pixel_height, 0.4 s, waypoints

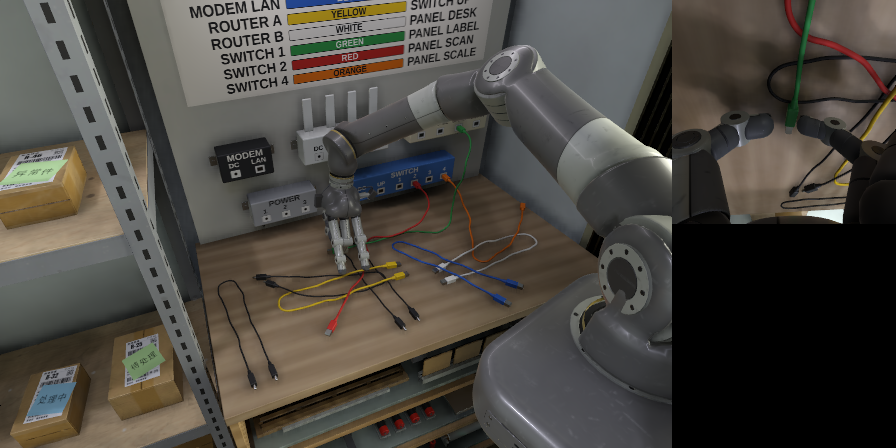R -28 691 853, -11 99 -11, 35 -6 -94, 23, tips 0 -23 157, 30 125 157, 0 24 161, -30 125 157. Base. Camera 711, -2 59 81, 100 4 0

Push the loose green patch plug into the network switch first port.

R337248010498500499498t500500501i500500500m500499500r500500500 B500500500
